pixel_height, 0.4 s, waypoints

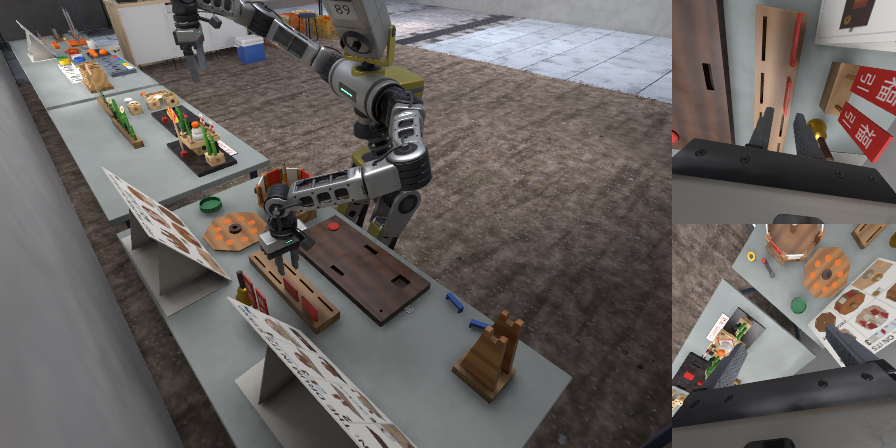R -420 328 1148, 0 100 0, 9 0 -100, 110. L -133 670 651, -1 100 0, -82 0 -57, 29. Base. Camera 800, -1 63 78, 100 1 0

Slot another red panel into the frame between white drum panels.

R199070472 L289284068499489500500 B500500500
